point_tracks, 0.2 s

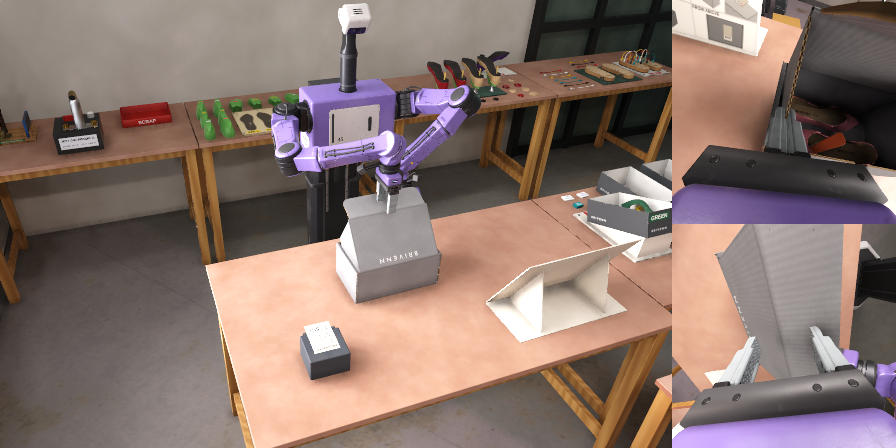R 164 -68 1821, -2 83 56, -35 -53 77, 70. L 284 -6 1965, 30 90 -31, -91 18 -36, 2. Base. Camera 1255, 1 -83 -56
0: (387.9, 169.9, 1.754)
1: (391.1, 209.3, 1.786)
2: (379.5, 195.3, 1.856)
10: (404.1, 191.2, 2.002)
11: (412.9, 221.9, 1.961)
12: (418.3, 220.8, 1.969)
base: (0.000, 0.000, 0.000)

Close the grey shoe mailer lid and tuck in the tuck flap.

0: (386.3, 177.0, 1.773)
1: (389.6, 215.9, 1.805)
2: (378.2, 202.1, 1.875)
10: (404.2, 191.0, 2.001)
11: (413.2, 221.8, 1.961)
12: (418.1, 220.8, 1.968)
